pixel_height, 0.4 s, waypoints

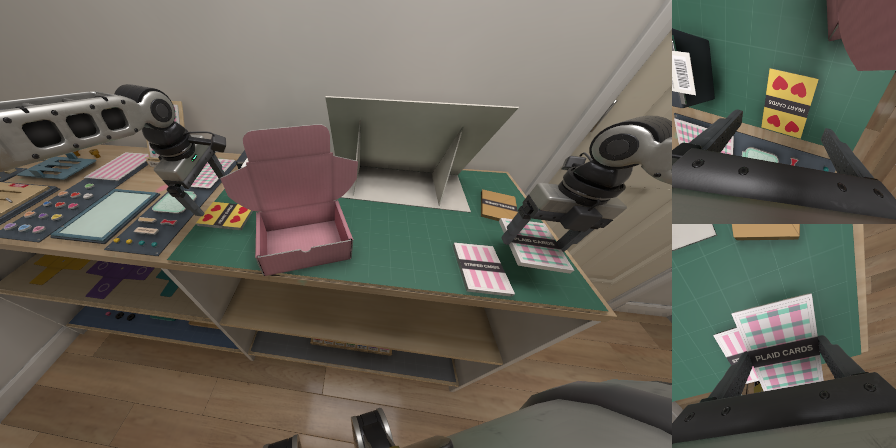R 404 347 298, 0 100 0, 98 0 -21, 89. L -307 330 441, 3 98 20, -16 21 -96, 110. Base. Head -14 45. Camera 435, 0 71 71, 100 0 0

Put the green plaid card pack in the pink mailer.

R461230100500539500497 L209191105 B500500500 E501500
